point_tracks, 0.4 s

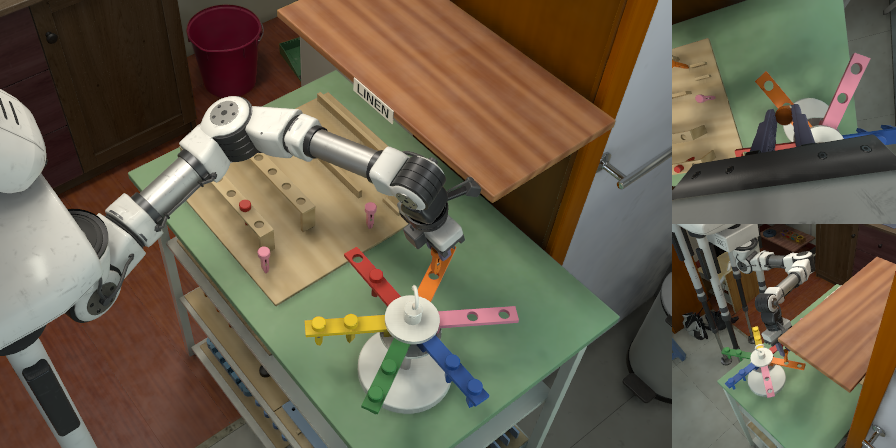R 178 41 1460, 24 46 86, 60 62 -50, 22. Camera 1411, 1 -63 -77
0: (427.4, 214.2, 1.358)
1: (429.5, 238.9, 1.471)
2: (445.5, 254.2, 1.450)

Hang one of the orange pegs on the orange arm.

0: (426.8, 215.8, 1.362)
1: (433.1, 244.3, 1.470)
2: (440.8, 251.6, 1.460)
